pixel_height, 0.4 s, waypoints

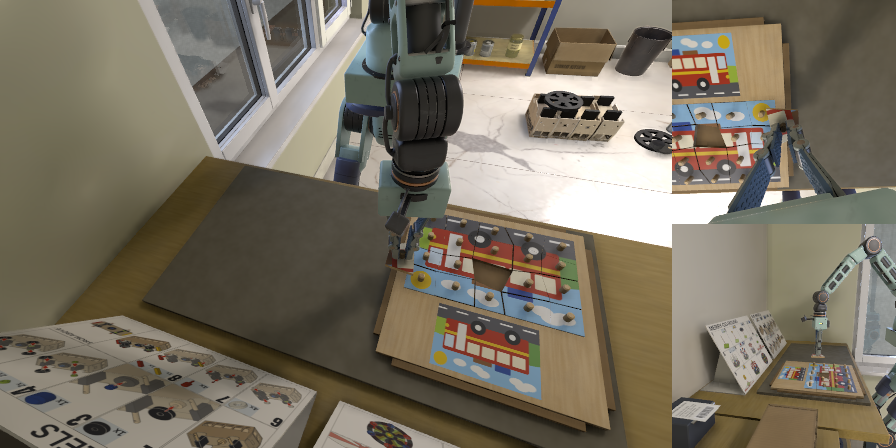R 87 484 318, 1 100 -1, -99 1 13, 11. Base. Camera 576, -6 78 62, 100 7 0

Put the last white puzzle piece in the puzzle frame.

R437249092499449500489
